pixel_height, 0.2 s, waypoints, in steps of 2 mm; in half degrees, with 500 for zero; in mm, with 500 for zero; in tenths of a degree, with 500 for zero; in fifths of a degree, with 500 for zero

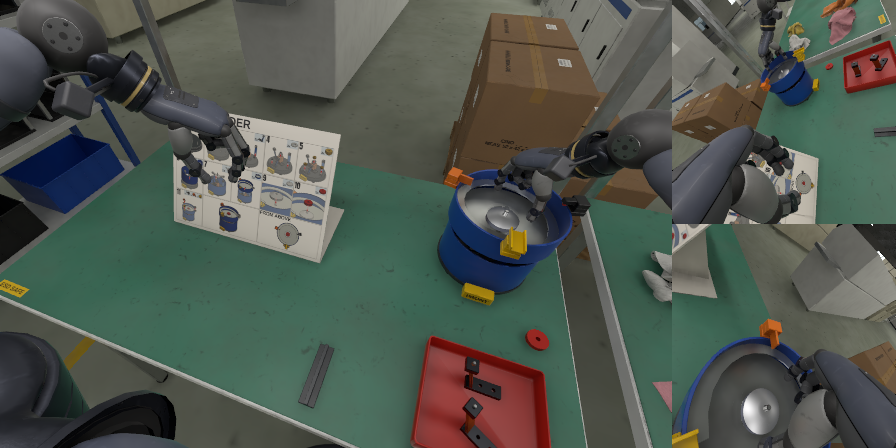R 346 412 436, 5 100 3, -35 -1 94, 51, tips 15 2 125, 15 92 126, 7 44 74, -10 40 65, -21 39 59. L -182 306 380, 0 100 0, -97 0 -26, 25, tips 15 -27 124, 23 -67 125, 6 -67 125, -10 -41 66, -22 -39 60. Base. Head 20 48. Camera 1439, 0 74 67, 100 0 0

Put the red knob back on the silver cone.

R532199527500501500497t500505500i500495501m499500500r500500499l500500499 L218173566500500500501t500501500i500500500l500500499 B500500500
